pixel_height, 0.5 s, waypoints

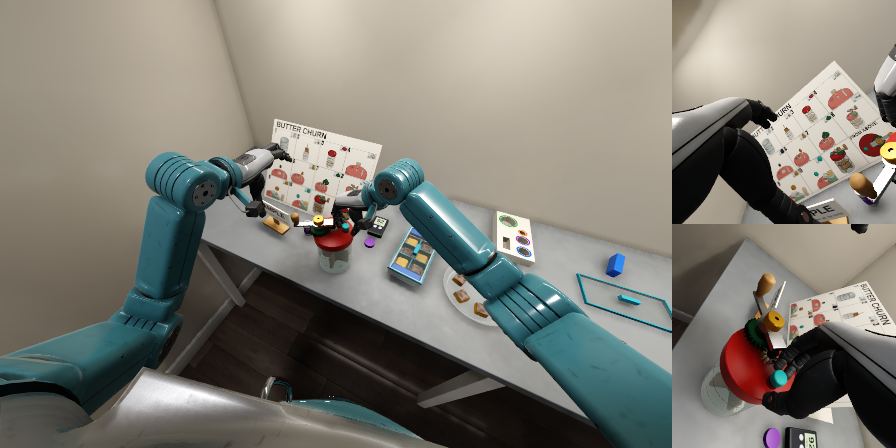R 31 439 398, 0 100 0, -67 0 74, 28, tips 16 26 125, 24 70 125, 7 68 126. L -142 322 424, 14 90 41, -29 43 -85, 96, tips 16 27 114, 21 -120 115, 4 -121 117. Base. Head 12 47. Camera 605, 0 73 68, 100 0 0

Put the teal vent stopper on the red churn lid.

R347210224500500500499t500500500i500499501m500499500 L274184283t500500500i500499500m500500500 B500500500 E500500
